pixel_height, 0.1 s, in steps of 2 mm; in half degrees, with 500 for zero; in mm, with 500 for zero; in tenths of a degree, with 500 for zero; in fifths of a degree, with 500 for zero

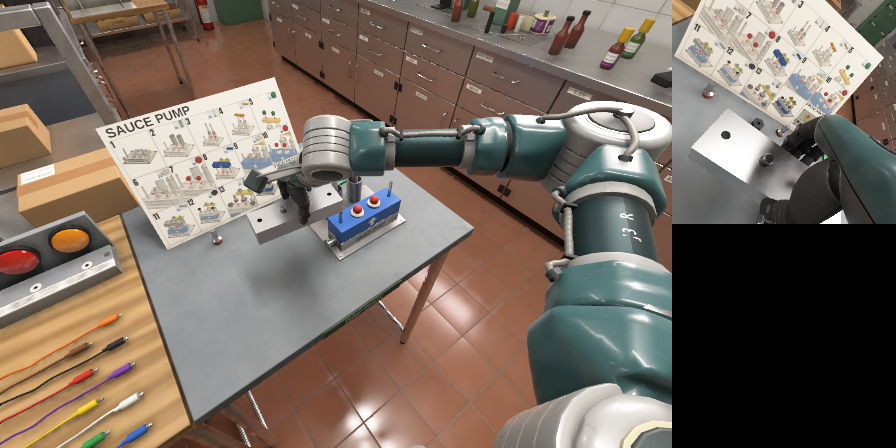R -79 441 427, -1 100 -1, -51 0 86, 50, tips 16 15 125, 20 80 125, 4 79 125, -12 79 121, -28 76 109. Base. Head -23 49. Camera 1468, 0 75 66, 100 0 0

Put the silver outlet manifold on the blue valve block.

R320194516500497500485t500540487i500477495m501487497r501494499l501498500 E500500
